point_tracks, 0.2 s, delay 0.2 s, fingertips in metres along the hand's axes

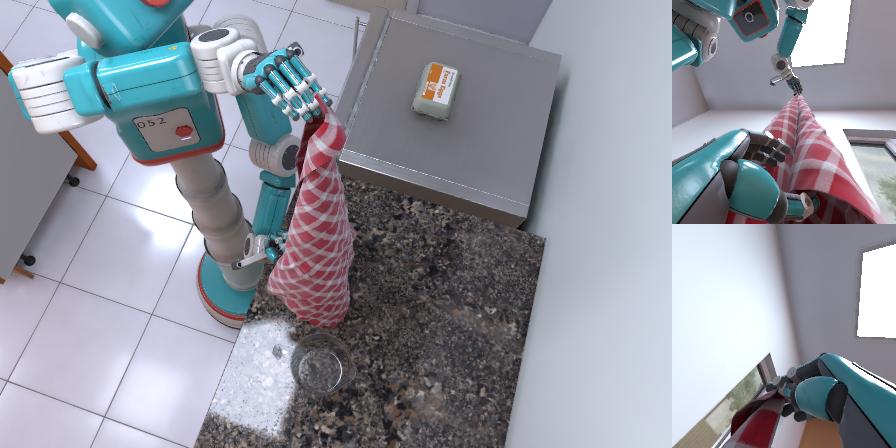R -16 -120 534, 70 70 -11, 13 -28 -95, 0, tips 9 39 79, 16 33 83, 3 28 82, -8 28 81, -18 30 72. L -88 64 938, 45 54 -71, -11 82 56, 40, tips 10 -5 82, 14 -54 83, 2 -54 83, -8 -56 80, -18 -54 72. Camera 2122, 3 -36 -93
0: (236.9, 24.2, 0.548)
1: (317.9, 108.0, 0.543)
2: (319.9, 98.0, 0.524)
3 thumb: (0.009, 0.039, 0.079)
4 index: (0.016, 0.033, 0.083)
5 middle: (0.003, 0.028, 0.082)
6 ring: (-0.008, 0.028, 0.081)
7 little: (-0.018, 0.030, 0.072)
10: (260.9, 222.3, 1.024)
11: (284.0, 272.3, 0.955)
12: (286.0, 245.7, 0.922)
13 thumb: (0.010, -0.005, 0.082)
14 index: (0.014, -0.054, 0.083)
15 middle: (0.002, -0.054, 0.083)
16 ring: (-0.008, -0.056, 0.080)
17 little: (-0.018, -0.054, 0.072)

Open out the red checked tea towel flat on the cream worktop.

0: (236.7, 24.1, 0.547)
1: (317.6, 108.0, 0.543)
2: (319.6, 98.0, 0.524)
3 thumb: (0.016, 0.066, 0.054)
4 index: (0.009, 0.009, 0.067)
5 middle: (0.004, 0.017, 0.075)
6 ring: (-0.008, 0.029, 0.081)
7 little: (-0.018, 0.031, 0.072)
10: (260.6, 220.6, 1.016)
11: (284.0, 268.3, 0.945)
12: (285.6, 246.8, 0.918)
13 thumb: (0.010, -0.010, 0.082)
14 index: (0.014, -0.046, 0.083)
15 middle: (0.002, -0.046, 0.083)
16 ring: (-0.008, -0.048, 0.080)
17 little: (-0.018, -0.046, 0.072)
